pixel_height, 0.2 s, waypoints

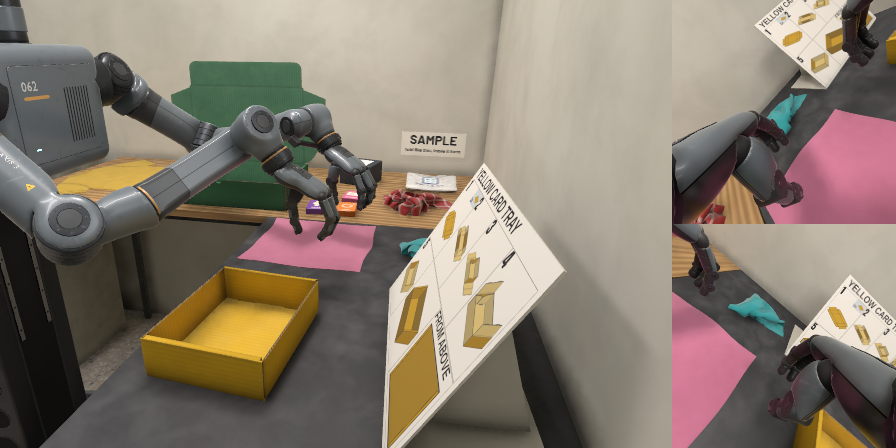R -46 331 847, -1 100 -1, 98 1 -19, 36, tips 17 21 123, 26 73 124, 6 73 125, -15 74 121. L 33 343 1059, 5 100 -5, -83 7 55, 58, tips 17 -9 123, 27 -84 124, 6 -84 124, -16 -84 121. Base. Camera 444, 0 35 93, 100 -1 0

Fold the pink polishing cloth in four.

R322229104502496500501t500500500i500500500m500500500r500500500 L353201095503489502499t500500500i500500500m500500500r500500500 B500500500
